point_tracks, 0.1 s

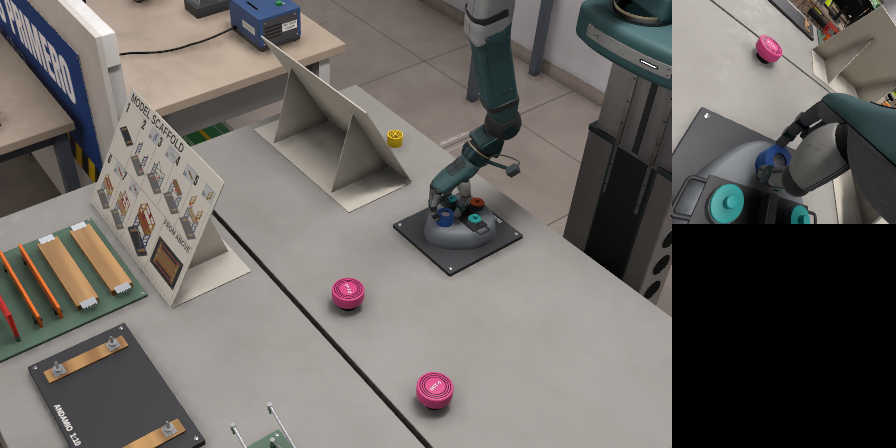R 242 -23 1834, 0 76 65, -95 19 -23, 17, tips 21 25 124, 18 69 125, 6 45 70. Base. Camera 1269, 0 -75 -66
0: (450.5, 168.7, 1.755)
1: (453.1, 210.7, 1.838)
2: (437.5, 214.0, 1.829)
3: (0.021, 0.025, 0.124)
4: (0.018, 0.069, 0.125)
5: (0.006, 0.045, 0.070)
base: (0.000, 0.000, 0.000)

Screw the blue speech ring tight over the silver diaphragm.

0: (450.6, 167.9, 1.757)
1: (452.0, 210.2, 1.839)
2: (439.2, 212.8, 1.833)
3: (0.017, 0.021, 0.124)
4: (0.014, 0.070, 0.125)
5: (0.006, 0.045, 0.069)
